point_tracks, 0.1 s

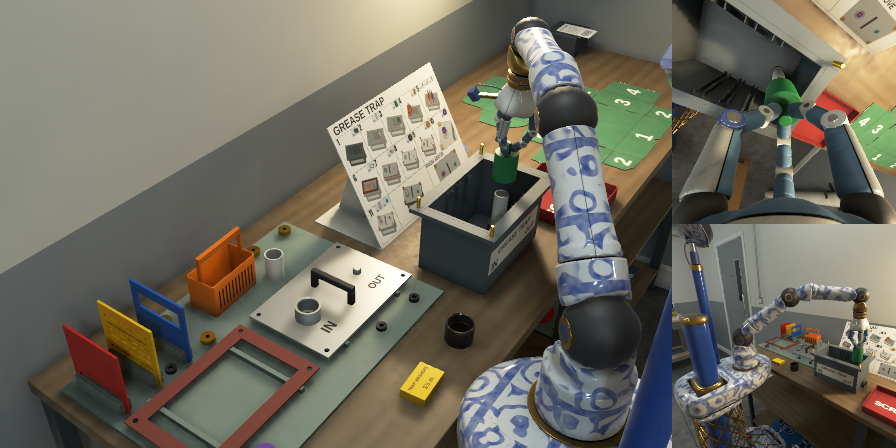R 367 -169 1631, -3 76 65, 60 -50 62, 10, tips 0 -12 146, 11 7 146, -12 7 146. Base. Camera 1057, -1 -81 -59
0: (517.4, 95.1, 1.554)
1: (503.7, 147.1, 1.622)
2: (510.2, 141.0, 1.641)
3: (0.000, -0.012, 0.146)
4: (0.011, 0.007, 0.146)
5: (-0.012, 0.007, 0.146)
base: (0.000, 0.000, 0.000)

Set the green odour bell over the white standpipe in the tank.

0: (515.6, 111.2, 1.572)
1: (503.0, 160.6, 1.645)
2: (507.3, 156.4, 1.657)
3: (0.000, 0.006, 0.136)
4: (-0.010, -0.006, 0.131)
5: (0.011, -0.006, 0.130)
